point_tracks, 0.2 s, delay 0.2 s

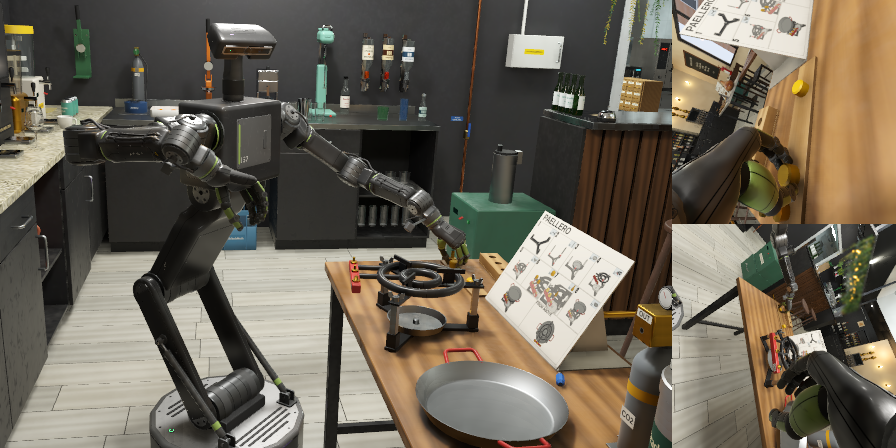R -198 -5 1474, 33 94 8, 64 -28 72, 27, tips 15 26 125, 21 68 126, 4 68 125, -13 69 122, -27 70 109. L 380 123 2150, 21 85 49, -77 -16 62, 23, tips 15 -28 124, 24 -65 125, 6 -67 125, -10 -40 59, -21 -39 54. Base. Camera 734, 5 -96 -28
0: (226.8, 169.2, 1.464)
1: (237.3, 223.7, 1.457)
2: (253.0, 217.8, 1.491)
3: (0.015, 0.026, 0.125)
4: (0.021, 0.068, 0.126)
5: (0.004, 0.068, 0.125)
6: (-0.013, 0.069, 0.122)
7: (-0.027, 0.070, 0.109)
10: (448.0, 229.9, 2.091)
11: (447.0, 260.0, 2.163)
12: (458.7, 262.6, 2.136)
13: (0.015, -0.028, 0.124)
14: (0.024, -0.065, 0.125)
15: (0.006, -0.067, 0.125)
16: (-0.010, -0.040, 0.059)
17: (-0.021, -0.039, 0.054)
base: (0.000, 0.000, 0.000)

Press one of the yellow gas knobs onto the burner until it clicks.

4: (0.021, 0.069, 0.125)
10: (447.9, 221.4, 2.080)
11: (449.0, 252.4, 2.147)
12: (456.6, 254.1, 2.130)
13: (0.017, -0.051, 0.116)
14: (0.022, -0.054, 0.121)
15: (0.006, -0.055, 0.120)
16: (-0.010, -0.041, 0.057)
17: (-0.021, -0.040, 0.052)
base: (0.000, 0.000, -0.001)
